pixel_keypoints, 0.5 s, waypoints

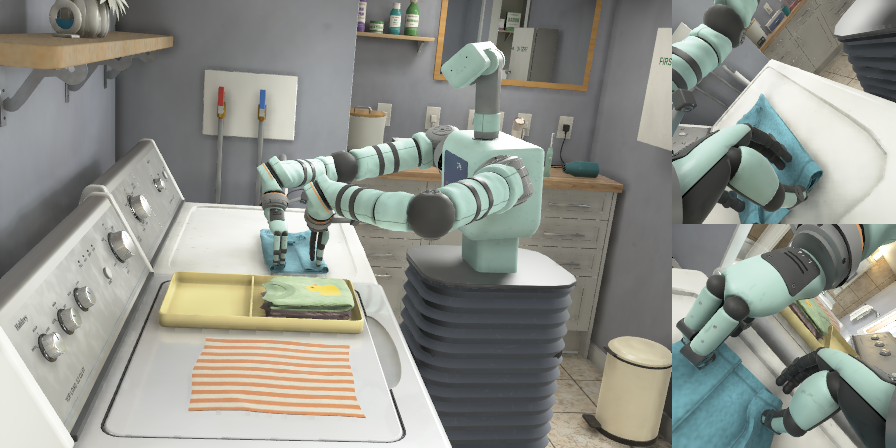R -134 79 1667, -7 96 26, 14 26 -95, 31, tips 12 18 104, 18 61 105, 3 61 105. L -43 82 1681, -8 96 26, 15 27 -95, 30, tips 13 -18 104, 18 -61 105, 3 -61 106. Base. Camera 529, 8 -96 -26

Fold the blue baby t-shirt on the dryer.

R444485502441555500442564504t500500500m500501500 L484488502481567500478555504t500500500i500500500m499500500 B500500500
